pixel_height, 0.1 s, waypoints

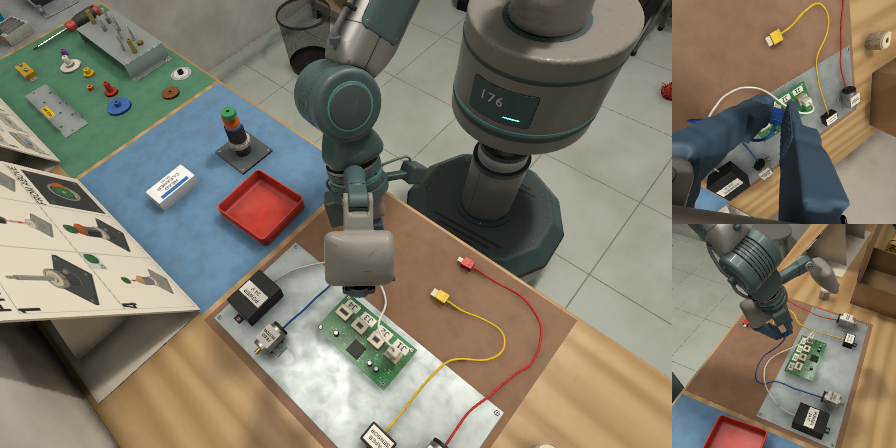R 15 541 263, 17 91 -38, 6 -40 -92, 14. Camera 650, -7 84 54, 100 9 0

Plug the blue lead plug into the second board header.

R376285117501478528486
